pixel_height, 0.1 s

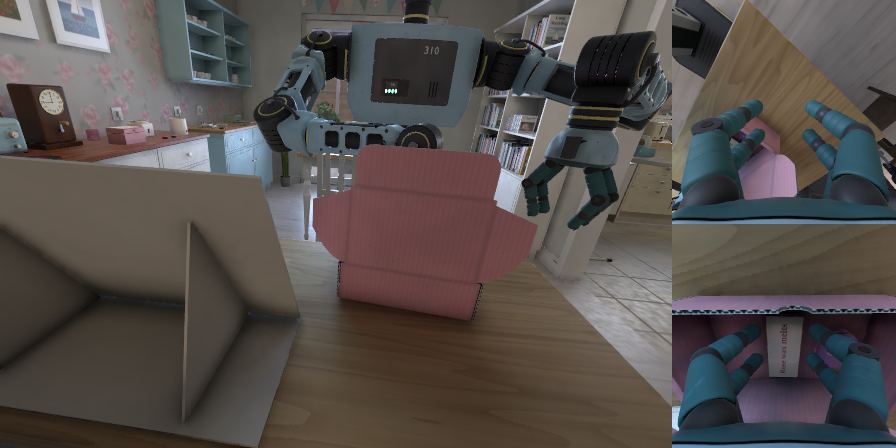R 142 281 508, 0 100 0, 98 0 -22, 49, tips 19 -31 130, 19 34 131, -19 33 131, -19 -33 131. L 376 153 465, 0 100 0, 53 0 -85, 43, tips 19 30 131, 19 -30 131, -19 -30 131, -19 30 131. Base. Camera 323, 2 38 92, 100 -5 0

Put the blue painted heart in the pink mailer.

R389228106500499500502t500499500i500501500m500500500r500499500 L558212171500500500501t500500500i500500500m500499500r500501500 B500500500
